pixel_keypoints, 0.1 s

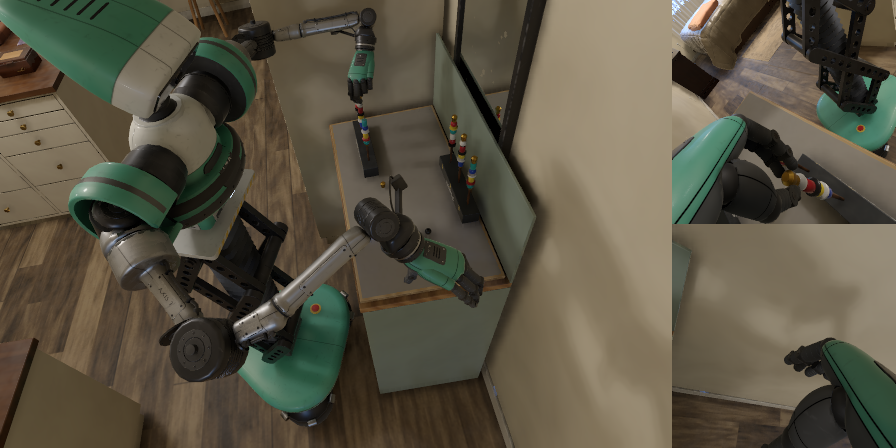R 193 108 783, 14 60 78, 96 10 -25, 96, tips 15 -12 123, 21 106 124, 4 106 125, -13 107 122, -28 104 102. L 72 -403 1343, 14 61 78, 33 -77 54, 14, tips 14 -32 125, 24 -61 125, 5 -62 126, -10 -42 56, -22 -42 51. Base. Camera 1865, -14 -60 -78

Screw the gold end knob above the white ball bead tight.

R607533500 L518257500520303503523314497t501503500i500497500m500498500r500500501l501501501 B500500500
